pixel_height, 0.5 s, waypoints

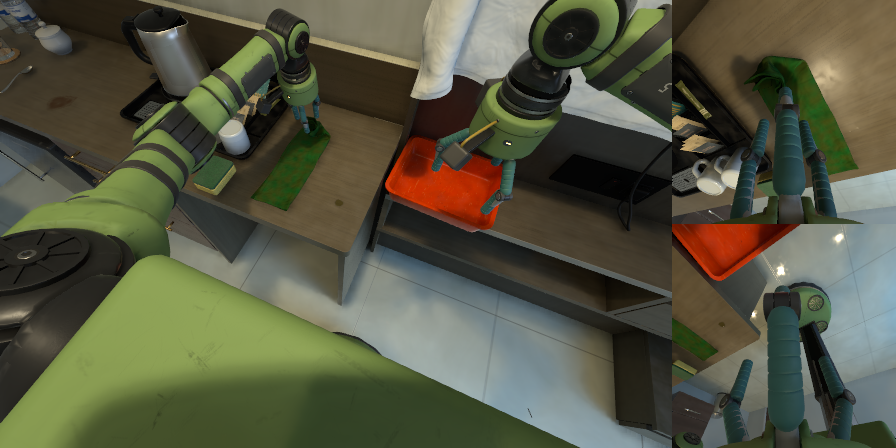R 215 354 277, 0 100 0, 92 0 -40, 102. L -77 499 591, 5 98 19, 88 5 -46, 45. Camera 587, 0 87 49, 100 0 0

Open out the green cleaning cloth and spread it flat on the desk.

R470180233500500500501 L311109089506491498500
